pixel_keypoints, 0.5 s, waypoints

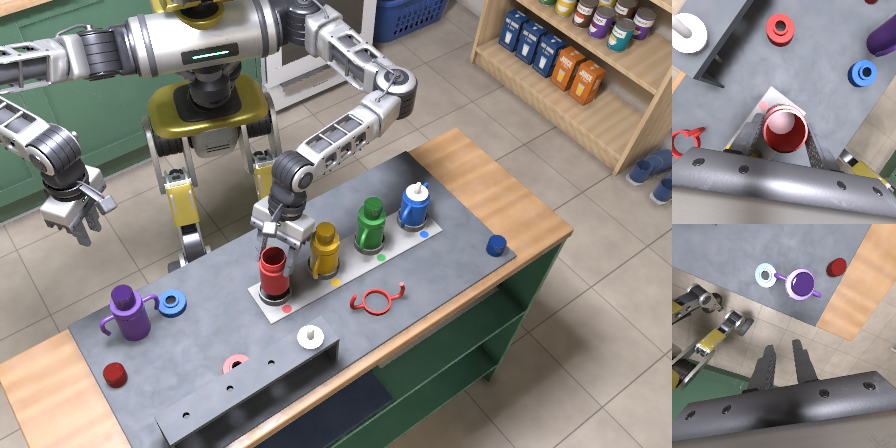R -442 15 1174, -4 61 79, -31 74 -59, 25. L -121 74 1282, -22 80 56, -85 -43 30, 56. Base. Camera 1185, 4 -61 -79

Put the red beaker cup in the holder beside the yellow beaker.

R234441496 L448485506424547504452570507 B500500500
